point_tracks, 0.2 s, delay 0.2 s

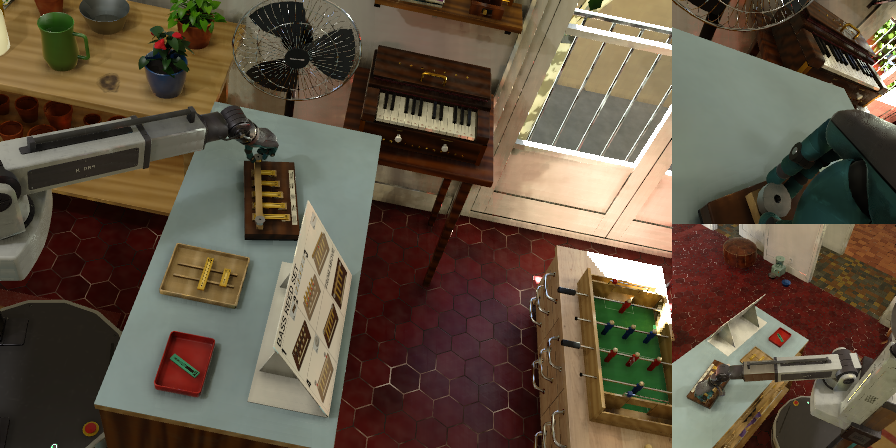R -225 -196 2129, -15 64 76, 73 -44 52, 20, tips 15 29 121, 24 64 123, 7 64 123, -8 29 64, -17 31 57. Base. Camera 1584, 14 -64 -75
0: (260.6, 124.9, 2.038)
1: (252.0, 158.1, 2.118)
2: (262.8, 152.6, 2.139)
3: (0.015, 0.029, 0.121)
4: (0.024, 0.064, 0.123)
5: (0.007, 0.064, 0.123)
6: (-0.008, 0.029, 0.064)
7: (-0.017, 0.031, 0.057)
base: (0.000, 0.000, 0.000)

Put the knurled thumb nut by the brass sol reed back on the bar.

0: (260.1, 124.6, 2.039)
1: (252.8, 154.5, 2.129)
2: (261.4, 156.1, 2.130)
3: (0.018, 0.046, 0.116)
4: (0.022, 0.053, 0.121)
5: (0.006, 0.056, 0.120)
